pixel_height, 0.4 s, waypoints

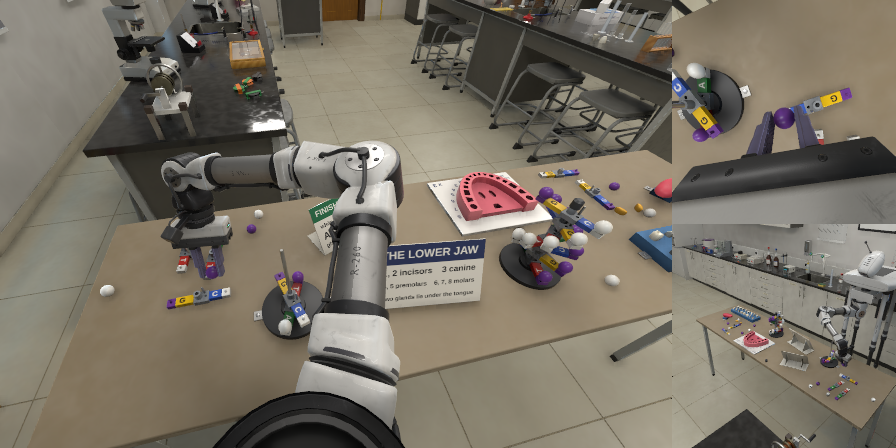R -276 543 382, 4 93 -35, -99 0 -11, 28. Base. Head -13 46. Camera 656, 0 72 70, 100 0 0

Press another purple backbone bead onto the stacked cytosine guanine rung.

R274254121500500500497 B500500500
